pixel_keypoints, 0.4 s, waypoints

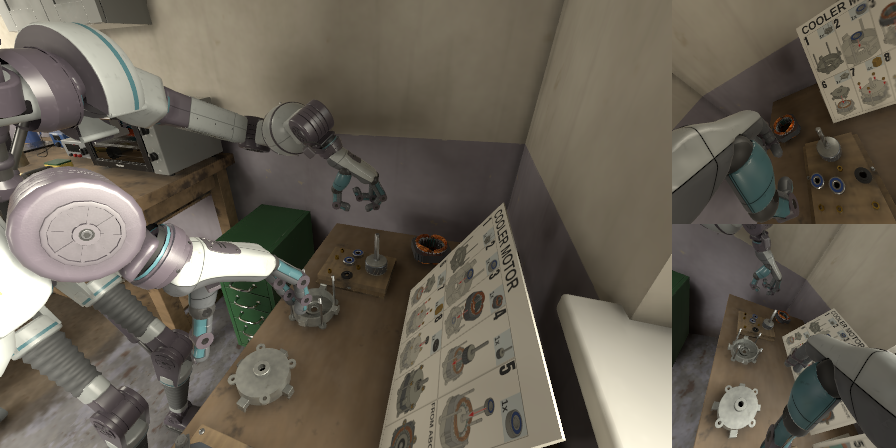R -121 140 436, 5 86 51, 79 -34 51, 119, tips 21 -14 152, 30 130 154, 6 130 154. L 58 -36 817, 1 86 51, -100 -1 3, 22, tips 24 -28 133, 25 -86 135, 8 -54 93. Base. Camera 535, -4 -86 -51

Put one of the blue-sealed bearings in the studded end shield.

R395546503365688503455612503t500500500i500500500 L522475539512532535529531537t500500500i500499500m501500501 B500500500
